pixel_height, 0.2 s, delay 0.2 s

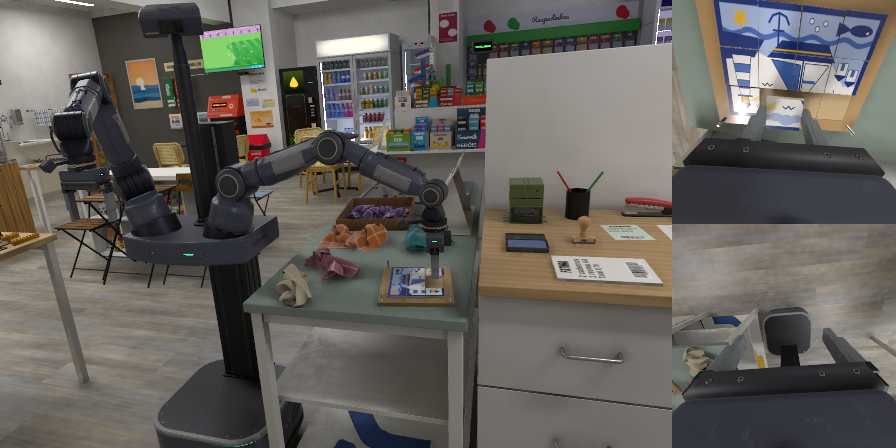R -635 270 1135, 0 100 0, -95 0 30, 110. L 239 520 1222, 0 100 0, 17 0 98, 49. Base. Camera 576, -2 28 96, 100 8 0

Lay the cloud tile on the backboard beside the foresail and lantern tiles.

R092215306 L434277032500500500494 B500500500
